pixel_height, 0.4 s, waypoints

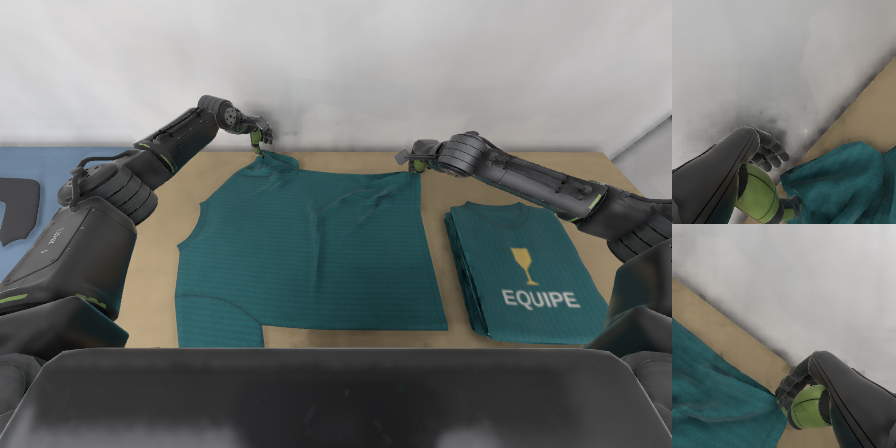R 220 457 468, 1 98 18, 0 -18 98, 0, tips 15 50 120, 19 59 126, 3 57 126, -12 51 122, -28 53 109. L -239 494 620, 1 100 7, -25 7 -97, 46, tips 15 -16 124, 21 -78 125, 4 -78 125, -12 -78 121, -27 -80 110. Base. Head 0 57. Camera 548, 0 84 54, 100 0 0

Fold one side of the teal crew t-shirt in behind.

R412170091t506526484i500477489m502488494r500500500l500500500 L265149040501510500499t500500500i500500500m500499500r500500500l500500500 B500500500 E500500
